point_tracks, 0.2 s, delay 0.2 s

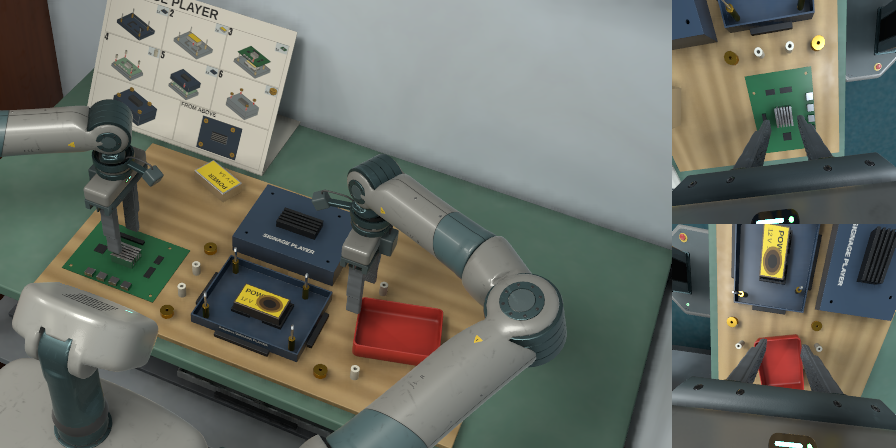R 45 114 1707, -6 69 72, 39 -65 66, 64. L -385 20 1799, -7 69 72, -38 65 -66, 50. Base. Camera 2214, 7 -69 -72
0: (367.0, 242.2, 1.620)
1: (351.8, 306.6, 1.679)
2: (369.7, 272.9, 1.734)
10: (116.5, 186.8, 1.713)
11: (112.4, 246.9, 1.777)
12: (132.5, 221.6, 1.822)
base: (0.000, 0.000, 0.000)

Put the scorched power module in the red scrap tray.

0: (299.5, 230.6, 1.624)
1: (286.5, 295.3, 1.683)
2: (306.5, 262.0, 1.738)
10: (115.6, 180.2, 1.702)
11: (111.3, 240.9, 1.765)
12: (131.6, 215.6, 1.811)
